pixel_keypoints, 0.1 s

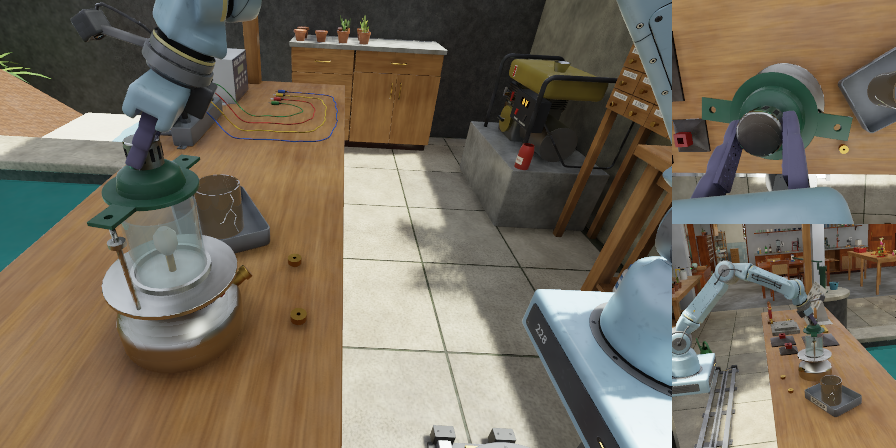R -217 -96 440, -53 73 42, -11 -56 82, 36. Base. Camera 460, 5 -83 -55

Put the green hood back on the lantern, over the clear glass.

R353249516310401524321378504 B500500500
